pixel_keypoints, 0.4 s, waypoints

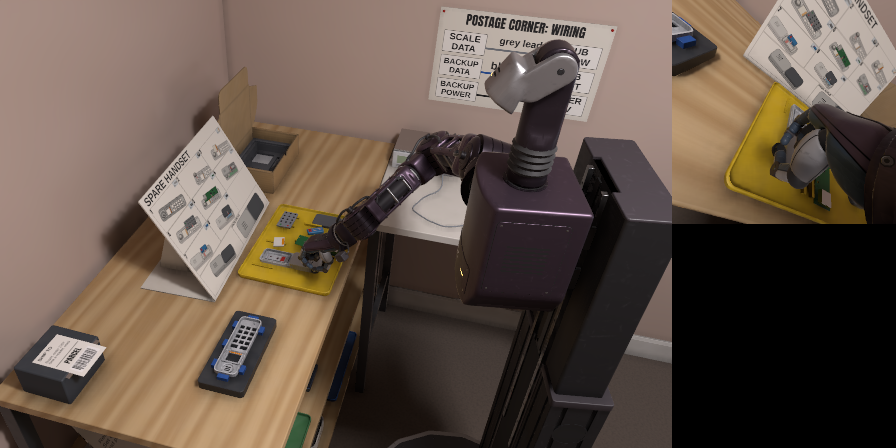R -54 111 1441, -9 78 61, -91 -32 27, 4, tips 14 26 90, 16 48 92, 5 37 55, -8 34 49, -18 34 44. Base. Camera 1003, 4 -80 -60

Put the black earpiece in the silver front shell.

R479509449465565454459561450t501505498i501495498m500501499r499502499l500500500 B500500500
